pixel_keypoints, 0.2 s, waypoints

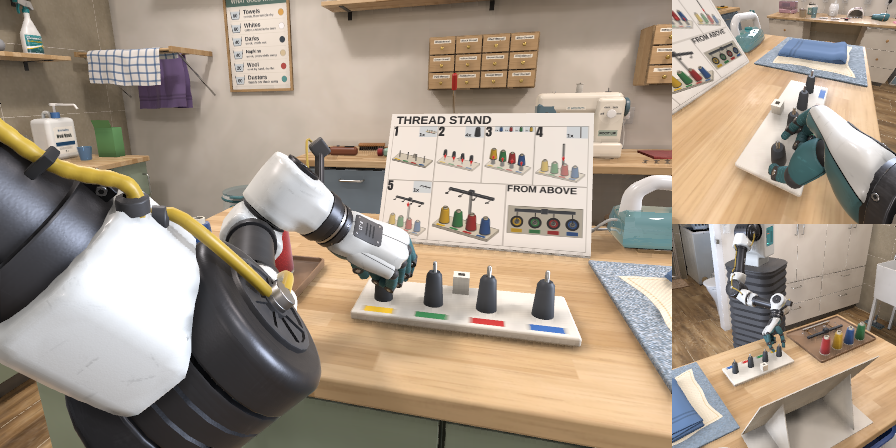R 71 73 662, 13 62 77, 98 4 -20, 27, tips 15 18 124, 15 75 126, 6 43 73, -10 40 64, -22 40 58. Base. Camera 317, -2 -96 -28

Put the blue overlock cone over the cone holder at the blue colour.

R539481475526559480562561478t500500500i500500500m500500500r500500502l500500500 B500500500
